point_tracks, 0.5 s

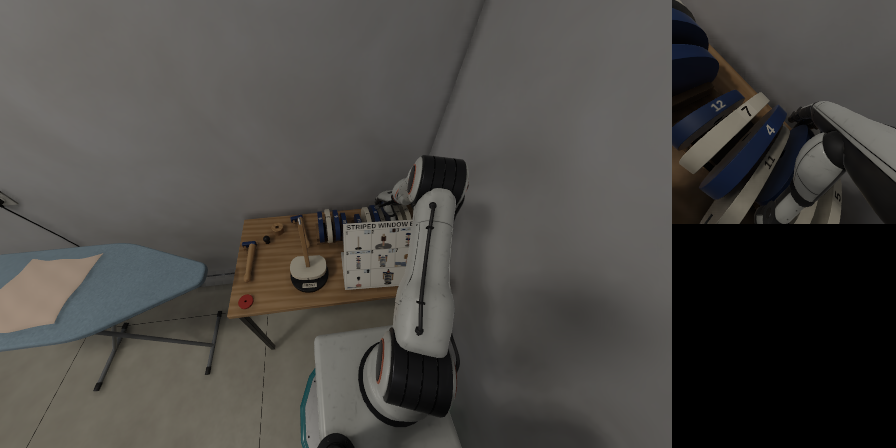R 254 -37 1142, 14 67 73, -24 -69 69, 136, tips 22 -22 169, 32 169 167, 5 161 174, -22 181 159, -49 163 134. Base. Camera 920, 0 -64 -77
0: (385.4, 197.9, 1.055)
1: (391.2, 226.4, 1.088)
2: (379.2, 205.9, 1.195)
3: (0.022, -0.022, 0.169)
4: (0.032, 0.169, 0.167)
5: (0.005, 0.161, 0.174)
6: (-0.022, 0.181, 0.159)
7: (-0.049, 0.163, 0.134)
base: (0.000, 0.000, 0.000)

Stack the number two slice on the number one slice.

0: (386.0, 195.2, 1.043)
1: (391.8, 224.1, 1.076)
2: (379.6, 203.7, 1.184)
3: (0.022, -0.016, 0.171)
5: (0.006, 0.151, 0.176)
